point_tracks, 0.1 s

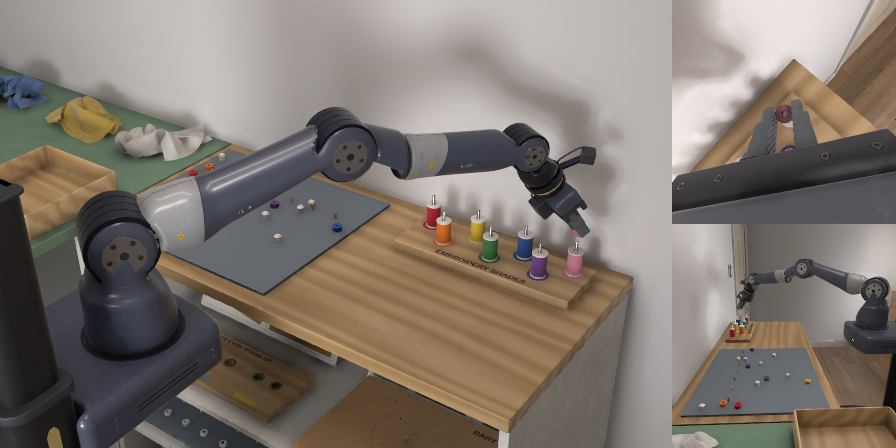R 443 3 1719, 56 59 58, 35 46 -82, 20. Base. Camera 1009, -3 -86 -51
0: (548.4, 184.4, 1.650)
1: (570.8, 219.9, 1.735)
2: (582.8, 230.0, 1.703)
base: (0.000, 0.000, 0.000)

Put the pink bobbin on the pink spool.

0: (548.2, 185.3, 1.651)
1: (571.2, 221.3, 1.735)
2: (581.9, 230.2, 1.706)
